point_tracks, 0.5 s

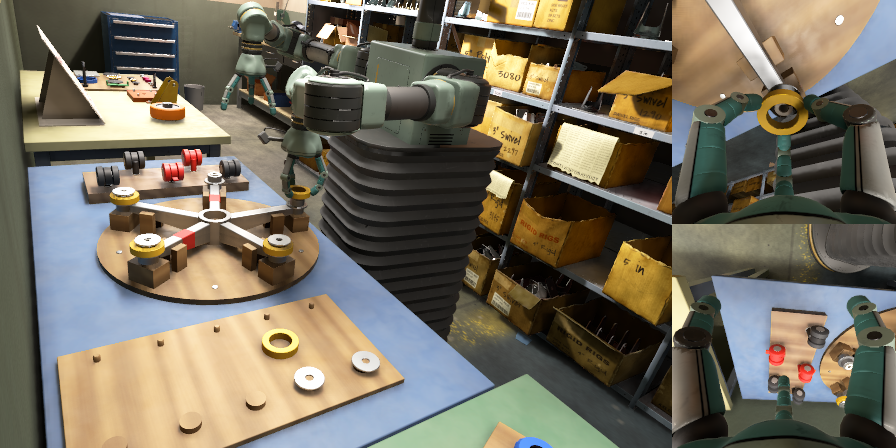R -261 -357 1401, -12 90 42, 10 43 -90, 142, tips 0 -82 147, 71 41 147, -71 41 147. L -92 -86 1122, -12 90 42, -51 -42 75, 53, tips 0 33 146, 30 -18 146, -31 -18 146. Base. Camera 523, 12 -90 -42
0: (250.3, 62.9, 1.350)
1: (250.2, 99.2, 1.473)
2: (246.7, 110.3, 1.328)
3: (0.000, -0.082, 0.147)
4: (0.071, 0.041, 0.147)
5: (-0.071, 0.041, 0.147)
10: (301.5, 138.8, 1.071)
11: (290.5, 181.9, 1.150)
12: (304.1, 192.9, 1.095)
13: (0.000, 0.033, 0.146)
14: (0.030, -0.018, 0.146)
15: (-0.031, -0.018, 0.146)
base: (0.000, 0.000, 0.000)

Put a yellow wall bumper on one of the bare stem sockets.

10: (301.4, 145.3, 1.079)
11: (291.4, 188.6, 1.151)
12: (302.1, 197.7, 1.107)
13: (0.000, 0.013, 0.139)
14: (0.007, -0.004, 0.136)
15: (-0.007, -0.002, 0.135)
